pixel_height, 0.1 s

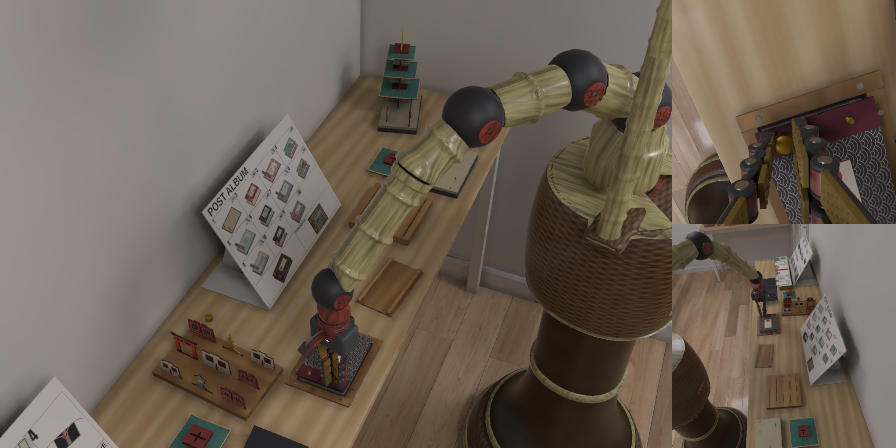R -19 1398 1047, 1 100 1, -76 0 65, 16. Base. Camera 1447, -1 67 74, 100 1 0

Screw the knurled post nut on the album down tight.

R335375050500513500510 B500500500
